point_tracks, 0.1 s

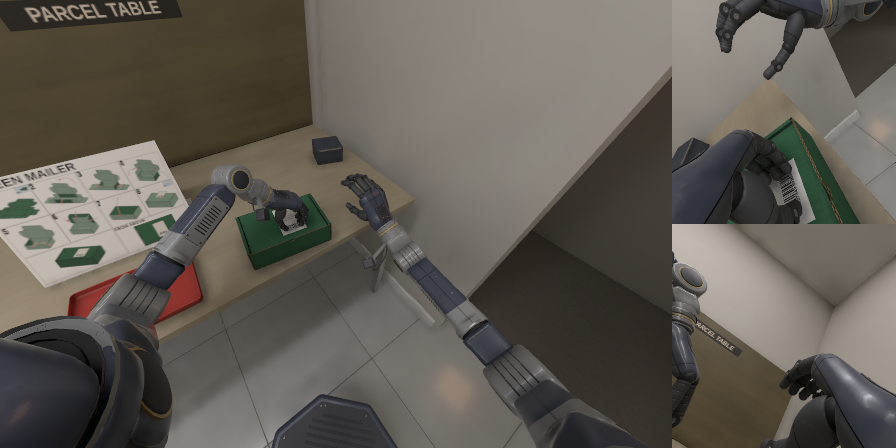R 33 -83 670, -59 -42 69, -15 -78 -61, 60, tips 15 9 125, 21 84 125, 4 84 125, -13 85 122, -27 87 110. L -129 2 724, -1 65 76, -86 38 -33, 32, tips 15 -24 124, 21 -70 126, 4 -70 125, -12 -71 121, -28 -73 109. Base. Head 10 48. Camera 1449, 0 -67 -74
0: (377.6, 209.9, 0.588)
1: (348.6, 205.3, 0.695)
2: (345.2, 180.8, 0.646)
3: (0.015, 0.009, 0.125)
4: (0.021, 0.084, 0.125)
5: (0.004, 0.084, 0.125)
6: (-0.013, 0.085, 0.122)
7: (-0.027, 0.087, 0.110)
10: (286.5, 194.2, 0.633)
11: (284.3, 226.9, 0.716)
12: (300.1, 220.4, 0.733)
13: (0.015, -0.024, 0.124)
14: (0.021, -0.070, 0.126)
15: (0.004, -0.070, 0.125)
16: (-0.012, -0.071, 0.121)
17: (-0.028, -0.073, 0.109)
base: (0.000, 0.000, 0.000)
head: (0.171, 0.829)

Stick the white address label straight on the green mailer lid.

0: (377.4, 209.8, 0.590)
1: (348.5, 205.2, 0.697)
2: (345.1, 180.8, 0.648)
10: (283.4, 191.7, 0.637)
11: (282.4, 225.7, 0.716)
12: (298.2, 219.3, 0.733)
14: (0.021, -0.071, 0.126)
head: (0.168, 0.828)
